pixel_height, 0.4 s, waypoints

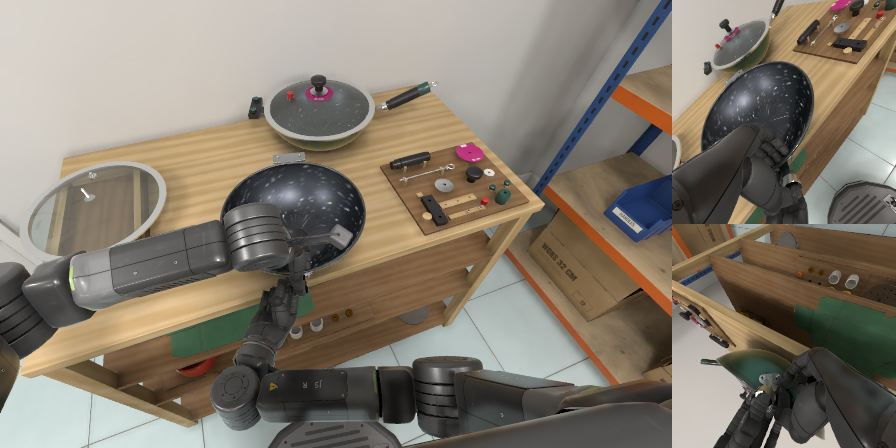R -87 561 312, 14 -40 90, 12 91 39, 0, tips 17 37 105, 20 55 107, 6 45 76, -10 41 67, -22 40 61. L -61 541 297, 10 97 -21, 0 -22 -98, 43, tips 15 -17 124, 21 -77 125, 4 -72 125, -12 -72 122, -27 -71 109. Base. Head -10 52. Camera 631, 0 79 61, 100 0 0

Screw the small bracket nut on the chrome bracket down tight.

R289274071500500500503t502497500i498505500m500500500r500500499l500500500 L302277089500500500485t500488498i500505500m500503500r500502500l500500500 B500500500
